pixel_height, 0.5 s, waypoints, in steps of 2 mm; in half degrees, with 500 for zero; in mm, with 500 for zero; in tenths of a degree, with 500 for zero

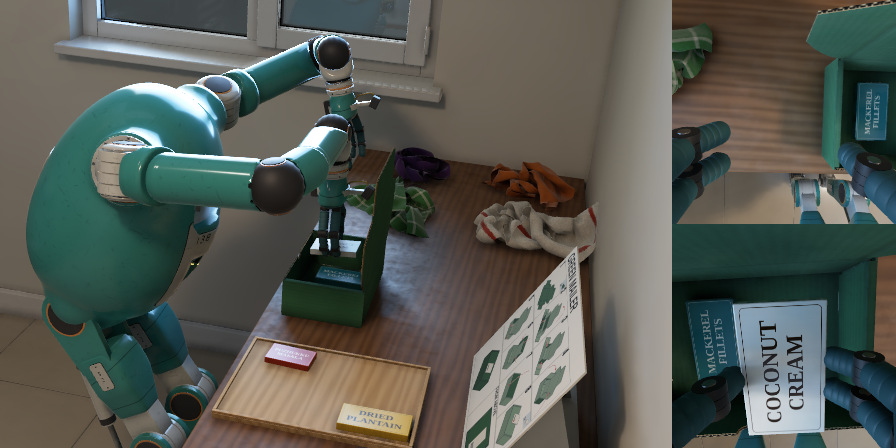R 54 830 1730, 9 100 -3, -22 -1 -97, 50, tips 0 -34 145, 12 33 146, -12 33 146. L 86 733 1978, 24 97 -7, -24 -1 -97, 72, tips 0 45 146, 12 -43 147, -12 -44 146. Base. Camera 1787, 3 41 91, 100 -7 0

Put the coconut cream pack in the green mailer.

R332276441500500500485t500514497i500489498m500489498 L352156527t500500500i500500500m500500500 B500500500
